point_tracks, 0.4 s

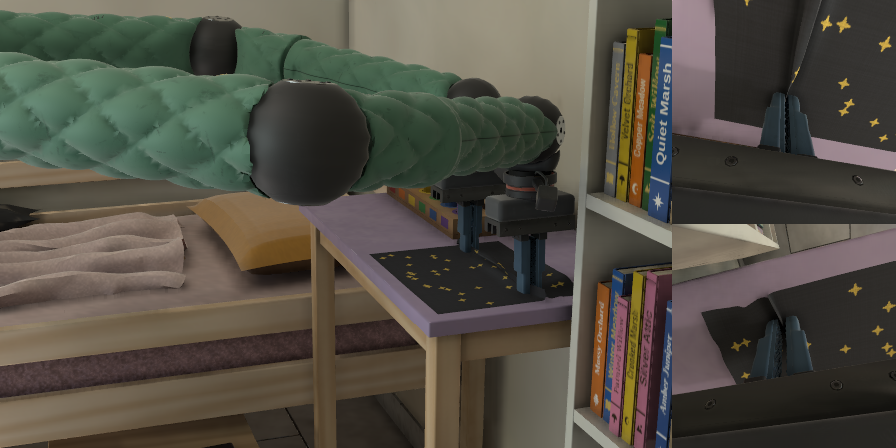R 261 80 1377, 3 98 21, -96 9 -28, 7. L 204 29 1558, 1 96 27, -96 9 -28, 2. Base. Camera 1249, -1 -96 -27
0: (528.9, 194.6, 1.352)
1: (537.3, 280.9, 1.380)
2: (519.4, 283.1, 1.373)
10: (470.0, 165.5, 1.525)
11: (461.7, 243.0, 1.555)
12: (474.9, 241.6, 1.561)
base: (0.000, 0.000, 0.000)

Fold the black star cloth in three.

0: (528.4, 197.8, 1.352)
1: (534.4, 284.3, 1.380)
2: (521.0, 285.9, 1.374)
10: (469.6, 168.0, 1.526)
11: (461.8, 245.3, 1.556)
12: (473.8, 244.1, 1.561)
